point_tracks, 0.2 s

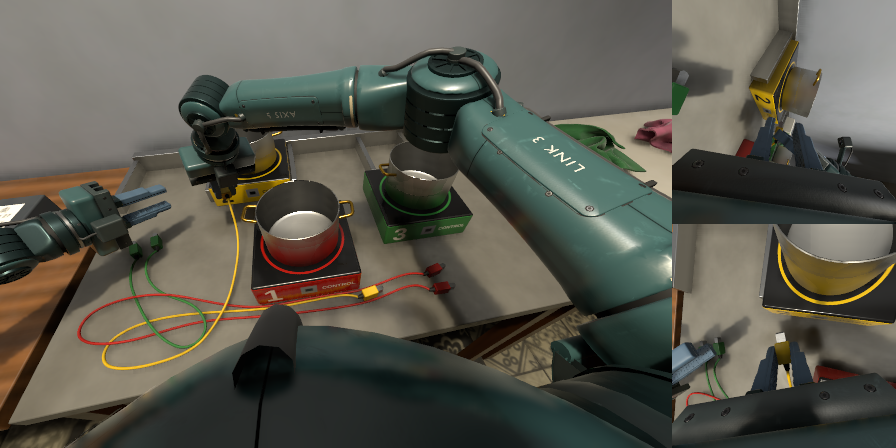R -231 -70 522, -28 43 86, 83 -33 44, 18. L -339 -49 484, 54 -44 72, 13 -80 -59, 26. Base. Head -11 49. Camera 444, 0 -66 -75
0: (217.1, 150.3, 0.420)
1: (214.3, 192.0, 0.514)
2: (233.1, 187.1, 0.531)
10: (79.9, 225.4, 0.398)
11: (155.4, 187.0, 0.471)
12: (162.1, 207.5, 0.498)
base: (0.000, 0.000, 0.000)
head: (-0.199, 0.851)

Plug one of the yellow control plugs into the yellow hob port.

0: (222.5, 162.6, 0.432)
1: (233.1, 194.5, 0.541)
2: (242.9, 192.8, 0.546)
10: (80.5, 225.6, 0.398)
11: (155.8, 187.3, 0.471)
12: (162.5, 207.7, 0.498)
head: (-0.197, 0.850)
